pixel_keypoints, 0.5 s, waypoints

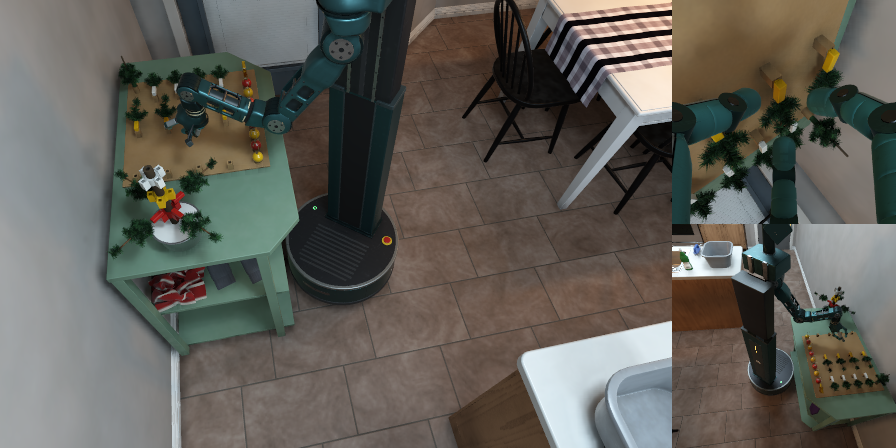R -530 -335 1496, -66 7 75, -61 -63 -48, 38, tips 0 -28 153, 24 14 153, -23 13 153. Base. Camera 2048, 2 -53 -85

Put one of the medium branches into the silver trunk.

R364302541362334542343328535i500500500m500500500 B500500500
